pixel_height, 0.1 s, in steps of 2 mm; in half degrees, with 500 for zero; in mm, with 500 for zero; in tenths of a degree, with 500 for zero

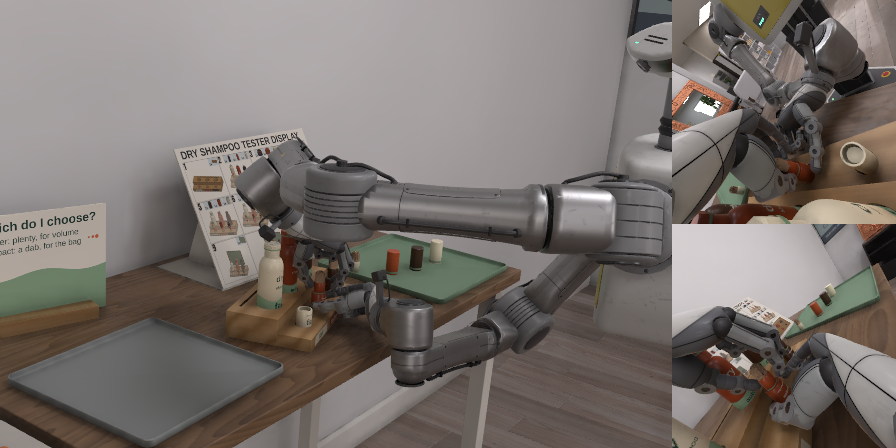R 23 615 1575, -90 26 36, 37 0 93, 26, tips 14 22 134, 16 79 135, 7 47 72, -11 45 65. L 16 579 1574, 5 96 29, -99 8 -11, 30, tips 15 -29 133, 27 -74 135, 4 -75 135, -11 -45 64. Base. Camera 1497, 2 28 96, 100 -7 0

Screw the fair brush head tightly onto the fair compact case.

R335299445500499500502t500498500i500502500m500499507r500499505 L322262477499498501501t500501500i500499500m502501500r500501505 B500500500
